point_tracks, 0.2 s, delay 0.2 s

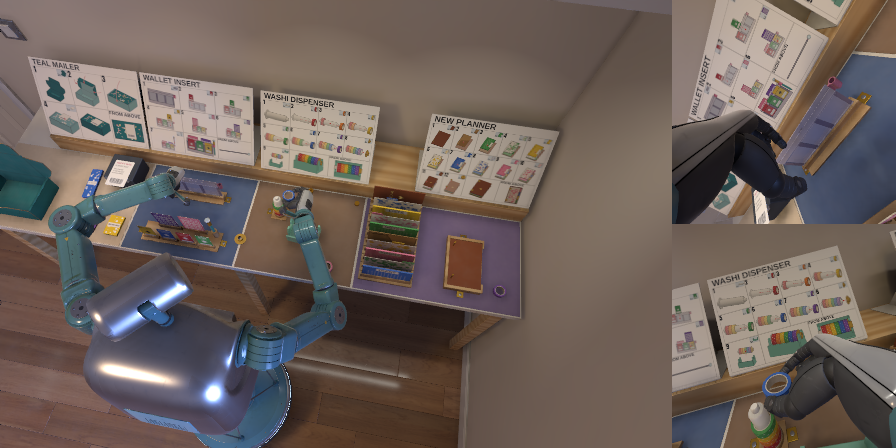R -163 -98 1520, -65 -19 74, 61 -71 35, 22, tips 15 21 124, 15 71 125, 7 45 63. L -571 -131 1533, -34 37 87, -18 88 -44, 34, tips 15 -13 125, 15 -80 126, 6 -44 74. Base. Camera 1482, 0 -44 -90
0: (309.3, 200.4, 1.431)
1: (285.0, 199.3, 1.513)
2: (292.8, 191.1, 1.528)
3: (0.015, 0.021, 0.124)
4: (0.015, 0.071, 0.125)
5: (0.007, 0.045, 0.063)
10: (175.4, 170.4, 1.429)
11: (172.2, 192.7, 1.522)
12: (177.4, 179.9, 1.545)
13: (0.015, -0.013, 0.125)
14: (0.015, -0.080, 0.126)
15: (0.006, -0.044, 0.074)
base: (0.000, 0.000, 0.000)

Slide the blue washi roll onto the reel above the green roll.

0: (298.2, 197.1, 1.466)
1: (274.7, 197.2, 1.545)
2: (278.9, 191.7, 1.555)
3: (0.016, 0.039, 0.120)
4: (0.017, 0.054, 0.121)
10: (175.4, 170.4, 1.429)
11: (172.2, 192.7, 1.521)
12: (177.4, 180.0, 1.545)
13: (0.016, -0.013, 0.125)
15: (0.006, -0.043, 0.074)
